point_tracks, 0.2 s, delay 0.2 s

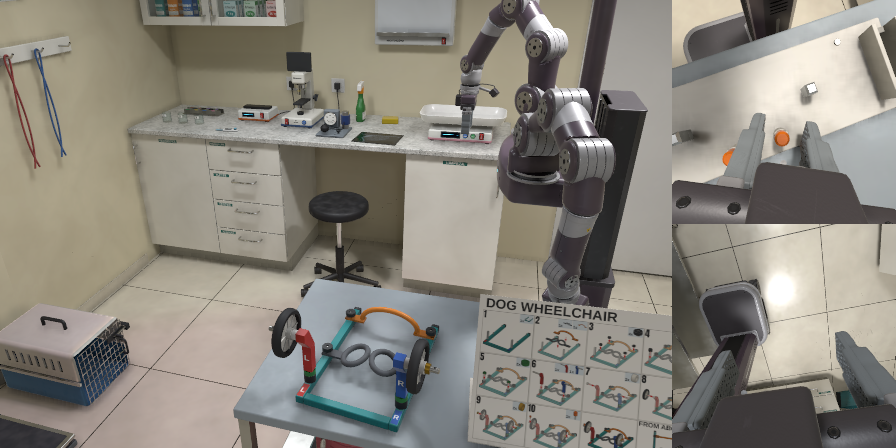R 476 -354 1965, 3 90 44, 30 -43 85, 94. L 591 250 1373, 37 64 68, 68 32 -66, 36. Base. Camera 898, -2 -90 -44
0: (468.5, 92.8, 1.912)
1: (464.1, 130.3, 1.916)
2: (467.1, 121.7, 2.014)
10: (563.5, 295.6, 1.292)
11: (577.9, 326.1, 1.355)
12: (556.8, 316.5, 1.392)
base: (0.000, 0.000, 0.000)

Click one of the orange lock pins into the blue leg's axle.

0: (468.4, 92.8, 1.912)
1: (464.1, 130.3, 1.916)
2: (467.1, 121.7, 2.014)
10: (563.5, 295.8, 1.292)
11: (571.8, 323.5, 1.365)
12: (562.7, 319.4, 1.381)
